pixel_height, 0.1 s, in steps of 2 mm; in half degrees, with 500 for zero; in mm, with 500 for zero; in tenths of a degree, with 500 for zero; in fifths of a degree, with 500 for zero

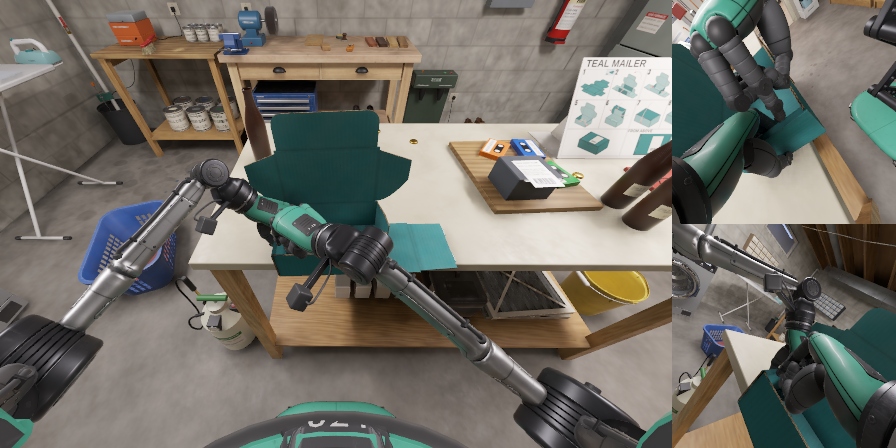R -111 394 309, -39 86 33, -65 -51 57, 0, tips 21 44 80, 17 50 125, 6 44 74, -10 41 66, -22 39 60. L -125 465 352, 0 100 0, -100 0 -1, 6, tips 14 -38 123, 21 -58 125, 4 -59 123, -12 -60 121, -27 -60 109. Base. Head 0 45. Camera 1384, 0 74 67, 100 0 0

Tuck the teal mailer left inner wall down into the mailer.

R281244489498500498500t500500500i500498499m500500500r500500500l500499501 L282245460500500500494t501492497i500506498m500503499r500500500l500500500 B500500500
